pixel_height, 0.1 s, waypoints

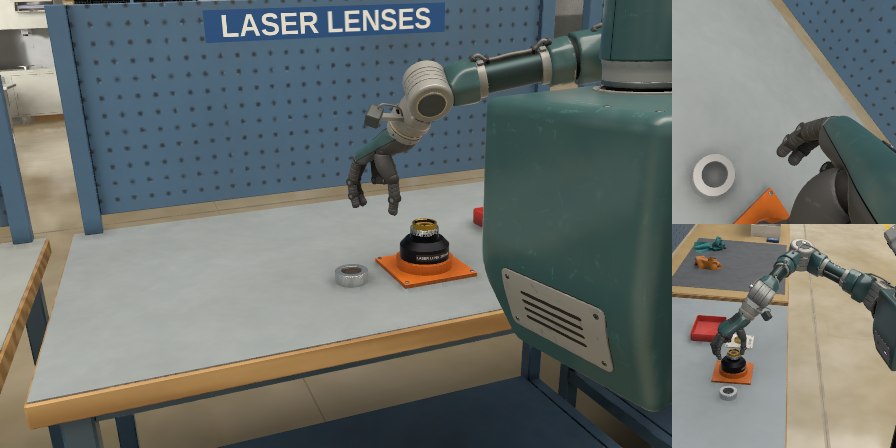R 57 294 1014, 1 100 1, -68 0 74, 65, tips 15 7 125, 24 87 126, 7 86 125, -10 40 66, -22 39 59. Base. Camera 432, -1 31 95, 100 4 0

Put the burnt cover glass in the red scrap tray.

R413198138500523500491t500504500i500496500m500496500r500500500l500500500 B500500500
